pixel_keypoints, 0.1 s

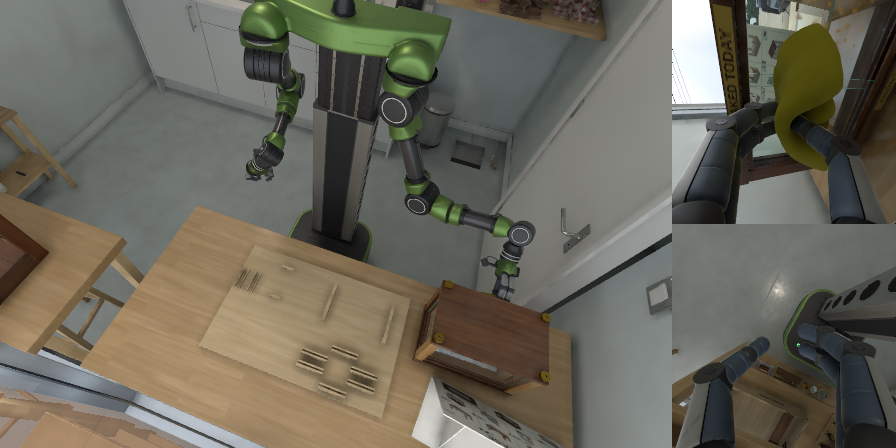R -330 -204 1551, -6 22 97, 97 -21 11, 31, tips 0 -25 145, 12 24 146, -12 24 147. L 524 252 1127, -34 89 -30, 3 32 95, 6, tips 0 11 144, 12 -12 146, -12 -10 145. Base. Camera 2038, 6 -55 -83

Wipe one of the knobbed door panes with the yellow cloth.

R421415500419432500431428500t500500500i500500500m500500500 L668565502659617498661616506t500474485i500521490m500520490 B500500500
